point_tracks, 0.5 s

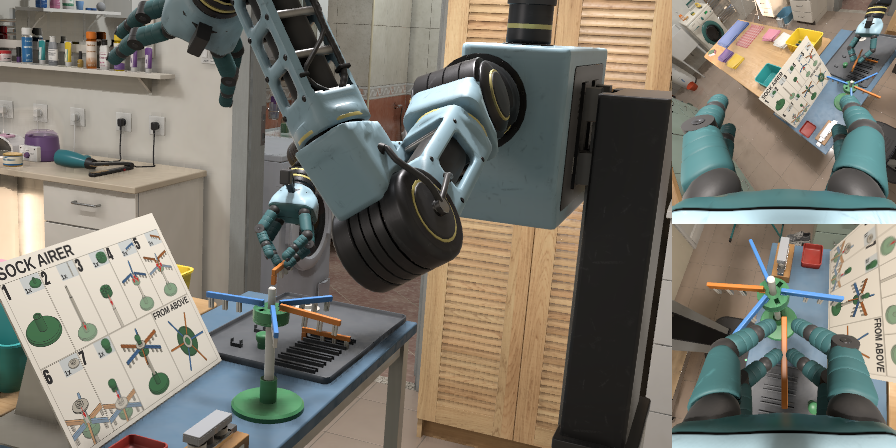R -93 56 1455, -20 86 -46, -97 -10 24, 14, tips 19 -15 131, 19 15 131, -19 9 129, -19 -9 129. L -182 -182 981, -45 37 81, 89 31 35, 112, tips 19 66 131, 19 -66 131, -19 -66 131, -19 66 131. Base. Camera 614, 5 -97 -22
0: (295.8, 196.0, 1.510)
1: (289.6, 257.3, 1.451)
2: (270.4, 255.1, 1.459)
3: (0.019, -0.015, 0.131)
4: (0.019, 0.015, 0.131)
5: (-0.019, 0.009, 0.129)
6: (-0.019, -0.009, 0.129)
10: (210.1, 2.5, 0.883)
11: (229.0, 84.5, 1.004)
12: (119.4, 41.4, 0.958)
13: (0.019, 0.066, 0.131)
14: (0.019, -0.066, 0.131)
15: (-0.019, -0.066, 0.131)
16: (-0.019, 0.066, 0.131)
base: (0.000, 0.000, 0.000)

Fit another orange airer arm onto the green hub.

0: (269.6, 202.8, 1.468)
1: (280.7, 266.1, 1.413)
2: (259.9, 265.8, 1.408)
5: (-0.019, -0.002, 0.123)
6: (-0.019, 0.003, 0.123)
10: (209.3, 2.8, 0.882)
11: (228.6, 84.7, 1.002)
12: (118.7, 41.8, 0.957)
